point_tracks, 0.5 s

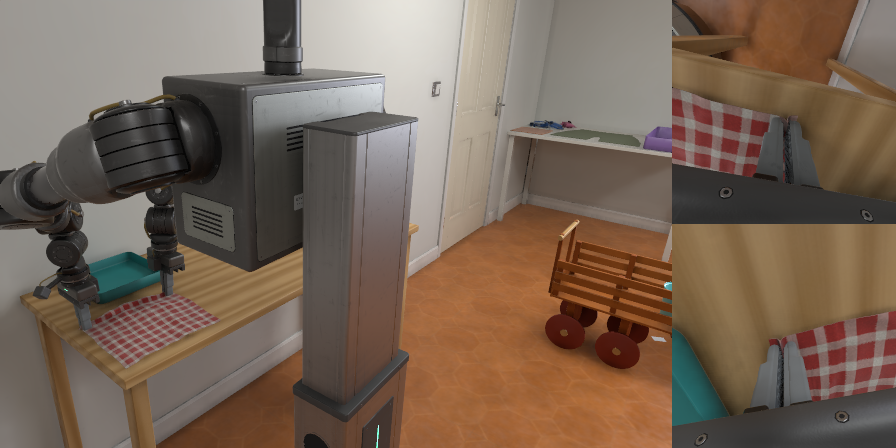R -473 186 1372, -6 94 33, 78 25 -57, 3. L -620 246 1207, -1 92 39, -78 -24 57, 4. Base. Camera 692, 3 -93 -36
0: (164.0, 249.9, 1.332)
1: (164.2, 288.0, 1.379)
2: (168.9, 290.6, 1.366)
10: (74.4, 279.9, 1.161)
11: (81.7, 320.7, 1.214)
12: (86.5, 324.3, 1.200)
base: (0.000, 0.000, 0.000)

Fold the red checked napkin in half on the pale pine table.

0: (164.8, 251.4, 1.331)
1: (165.6, 289.8, 1.376)
2: (169.7, 292.0, 1.365)
10: (75.3, 281.7, 1.159)
11: (83.0, 322.8, 1.211)
12: (86.9, 325.8, 1.200)
